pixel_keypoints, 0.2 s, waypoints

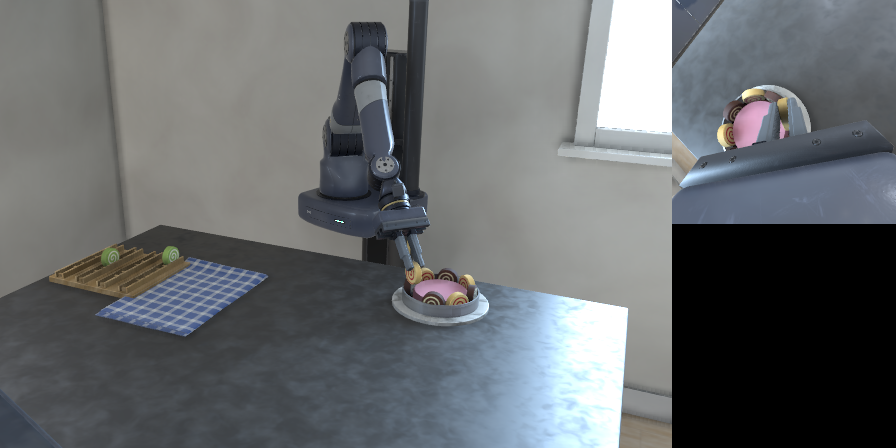R 164 83 1368, 26 89 -38, -92 11 -37, 14. Base. Camera 1376, 1 -94 -33

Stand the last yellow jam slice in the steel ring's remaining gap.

R561490501583564501571566503
